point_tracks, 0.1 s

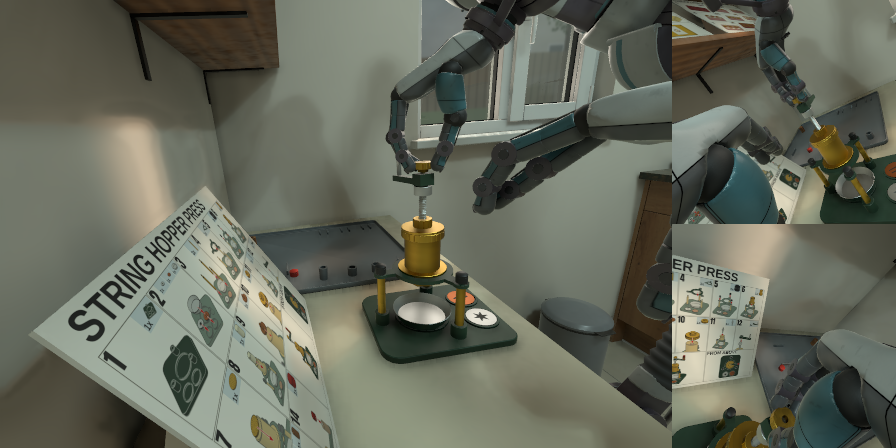R 135 -99 459, 6 96 28, -85 -10 52, 18, tips 21 39 153, 34 78 155, 9 78 154. L 205 14 268, -20 77 61, 57 60 -56, 119, tips 21 14 152, 30 -130 154, 6 -130 154. Base. Camera 344, -7 -95 -30
0: (425.4, 71.5, 0.425)
1: (436.5, 158.0, 0.450)
2: (411.6, 158.3, 0.469)
3: (0.021, 0.039, 0.153)
4: (0.034, 0.078, 0.155)
5: (0.009, 0.078, 0.154)
10: (691.4, 102.3, 0.194)
11: (658.0, 296.5, 0.229)
12: (497.7, 195.9, 0.307)
13: (0.021, 0.014, 0.152)
14: (0.030, -0.130, 0.154)
15: (0.006, -0.130, 0.154)
base: (0.000, 0.000, 0.000)

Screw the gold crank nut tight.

0: (425.3, 72.0, 0.423)
1: (429.7, 159.2, 0.451)
2: (417.3, 158.6, 0.468)
3: (0.023, 0.053, 0.149)
4: (0.032, 0.069, 0.153)
5: (0.009, 0.072, 0.152)
10: (691.3, 102.9, 0.194)
11: (657.6, 296.9, 0.229)
12: (497.6, 196.1, 0.307)
13: (0.021, 0.013, 0.152)
